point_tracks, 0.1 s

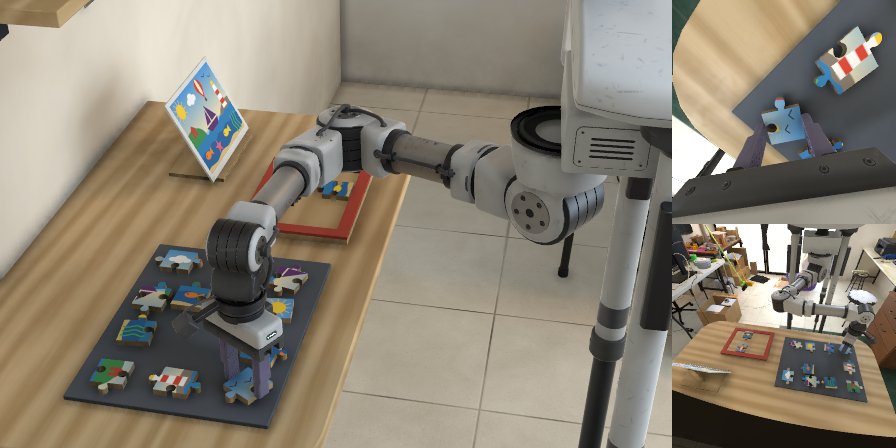R -125 216 1504, 1 84 54, -74 -35 57, 48. Base. Camera 1030, -2 -84 -54
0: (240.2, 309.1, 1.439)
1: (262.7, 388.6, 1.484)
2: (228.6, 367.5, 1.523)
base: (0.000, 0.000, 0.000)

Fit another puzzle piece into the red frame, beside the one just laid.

0: (240.9, 288.2, 1.443)
1: (260.9, 366.5, 1.491)
2: (231.6, 349.2, 1.524)
